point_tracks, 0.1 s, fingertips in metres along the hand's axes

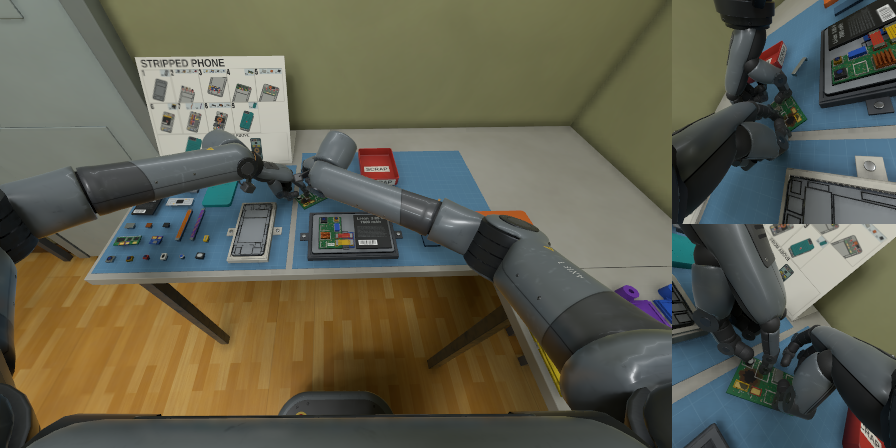R -60 -103 747, -1 61 80, -42 -72 55, 8, tips 17 29 107, 26 64 109, 6 44 75, -13 40 67. L -146 -67 723, -3 64 77, -81 43 -39, 0, tips 35 -77 95, 30 -113 119, 6 -40 65, -13 -38 59. Base. Head 0 52. Camera 1339, 0 -62 -78
0: (311.8, 153.8, 0.652)
1: (316.2, 190.8, 0.740)
2: (312.6, 184.5, 0.755)
3 thumb: (0.017, 0.029, 0.107)
4 index: (0.026, 0.064, 0.109)
5 middle: (0.006, 0.044, 0.075)
6 ring: (-0.013, 0.040, 0.067)
10: (276.9, 164.7, 0.630)
11: (279.9, 200.7, 0.719)
12: (286.3, 197.8, 0.727)
13 thumb: (0.035, -0.077, 0.095)
14 index: (0.030, -0.113, 0.119)
15 middle: (0.006, -0.040, 0.065)
16 ring: (-0.013, -0.038, 0.059)
base: (0.000, 0.000, 0.000)
head: (-0.005, 0.900)

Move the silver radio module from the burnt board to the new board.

0: (311.9, 153.5, 0.655)
1: (316.3, 190.4, 0.742)
2: (312.7, 184.2, 0.758)
3 thumb: (0.017, 0.028, 0.107)
4 index: (0.026, 0.065, 0.109)
5 middle: (0.006, 0.044, 0.074)
10: (278.1, 167.0, 0.637)
11: (279.8, 202.8, 0.724)
12: (286.1, 200.1, 0.732)
13 thumb: (0.036, -0.077, 0.095)
14 index: (0.029, -0.106, 0.122)
16 ring: (-0.013, -0.038, 0.060)
head: (-0.006, 0.897)
